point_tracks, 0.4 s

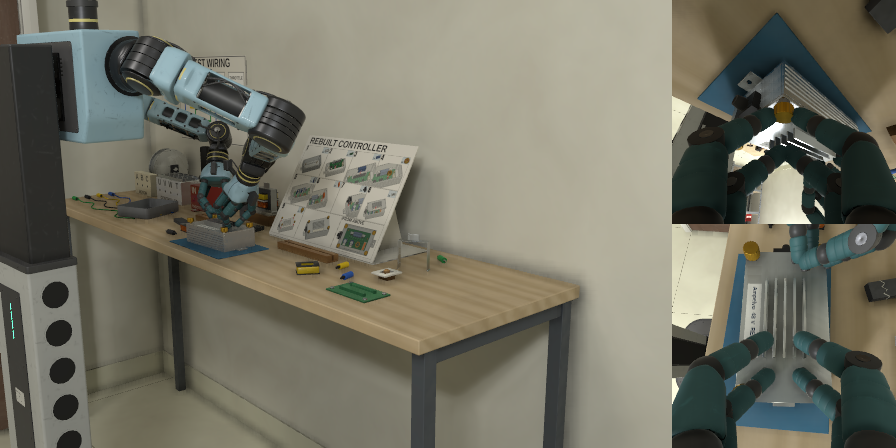R -270 -14 1902, -39 72 57, 71 -16 69, 16, tips 19 -16 131, 19 16 131, -19 15 131, -19 -16 131. L -327 -34 2002, -1 95 -30, 100 0 -4, 10, tips 19 13 130, 19 -14 130, -19 -3 130, -19 6 129. Base. Camera 461, -1 -98 -21
0: (244.2, 182.2, 1.833)
1: (223.2, 218.5, 1.890)
2: (234.5, 216.4, 1.915)
3: (0.019, -0.016, 0.131)
4: (0.019, 0.016, 0.131)
5: (-0.019, 0.015, 0.131)
6: (-0.019, -0.016, 0.131)
10: (216.0, 168.8, 2.039)
11: (218.8, 210.4, 2.001)
12: (207.6, 210.4, 2.003)
13: (0.019, 0.013, 0.130)
14: (0.019, -0.014, 0.130)
15: (-0.019, -0.003, 0.130)
16: (-0.019, 0.006, 0.129)
base: (0.000, 0.000, 0.000)

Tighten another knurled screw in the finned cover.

0: (244.4, 185.7, 1.835)
1: (223.2, 221.8, 1.891)
2: (234.5, 219.7, 1.916)
5: (-0.019, 0.017, 0.132)
6: (-0.019, -0.023, 0.133)
10: (218.7, 169.0, 2.039)
11: (216.6, 210.6, 2.002)
12: (209.4, 210.4, 2.005)
13: (0.019, -0.016, 0.113)
14: (0.019, 0.027, 0.099)
15: (-0.019, 0.034, 0.097)
16: (-0.019, -0.031, 0.099)
